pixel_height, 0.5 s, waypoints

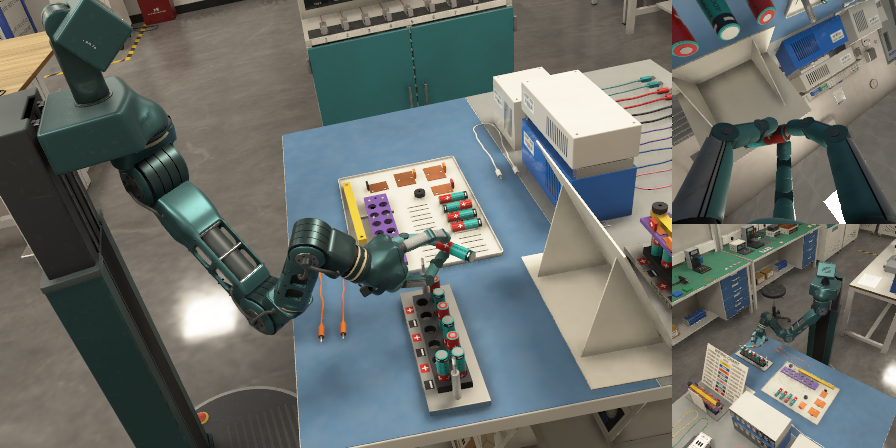R 62 682 874, 86 17 49, -13 -85 51, 16, tips 0 -17 151, 10 6 150, -17 10 151. Base. Camera 880, -10 57 82, 98 18 0

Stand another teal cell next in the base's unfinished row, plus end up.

R416250214558531488486t499510495i501500500m510487493 B500500500
